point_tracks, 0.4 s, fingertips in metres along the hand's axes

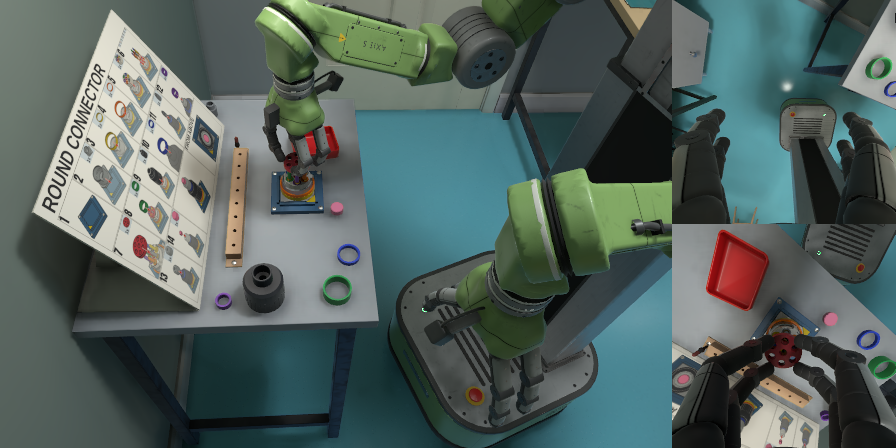R -67 -113 884, -4 58 81, 66 63 -42, 21, tips 19 -18 145, 18 19 146, -18 18 145, -18 -20 146. L 162 149 608, -4 58 81, -40 -75 52, 126, tips 18 74 147, 18 -74 147, -18 -74 147, -18 74 147. Base. Camera 749, 4 -58 -81
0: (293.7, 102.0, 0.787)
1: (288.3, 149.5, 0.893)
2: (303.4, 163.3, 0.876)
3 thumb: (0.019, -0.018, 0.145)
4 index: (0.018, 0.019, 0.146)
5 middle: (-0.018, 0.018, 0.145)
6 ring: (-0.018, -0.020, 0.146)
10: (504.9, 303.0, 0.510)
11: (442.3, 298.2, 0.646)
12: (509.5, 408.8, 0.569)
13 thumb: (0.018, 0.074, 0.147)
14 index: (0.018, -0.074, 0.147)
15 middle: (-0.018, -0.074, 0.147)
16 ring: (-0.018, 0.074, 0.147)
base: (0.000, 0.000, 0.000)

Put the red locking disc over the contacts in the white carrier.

0: (294.2, 103.7, 0.790)
1: (290.9, 153.3, 0.892)
2: (300.4, 162.1, 0.882)
3 thumb: (0.019, -0.015, 0.144)
4 index: (0.018, 0.012, 0.144)
5 middle: (-0.018, 0.014, 0.144)
6 ring: (-0.018, -0.013, 0.144)
10: (505.0, 302.4, 0.510)
11: (442.5, 297.7, 0.646)
12: (509.7, 408.2, 0.570)
